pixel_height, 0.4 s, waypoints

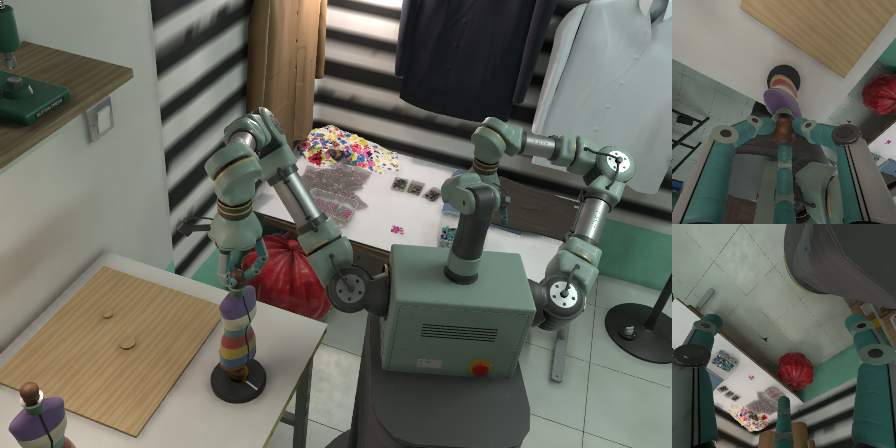R 426 1021 1357, 0 100 0, -100 0 3, 142, tips 0 -82 147, 71 41 147, -71 41 147. L -119 876 944, 1 100 0, -63 0 77, 24, tips 0 19 146, 16 -10 145, -18 -9 146. Base. Camera 1191, 5 62 79, 100 -8 0

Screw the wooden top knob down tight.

R471217169500500500500 L236273315500613500485t500493498i493506496m512504495 B500500500
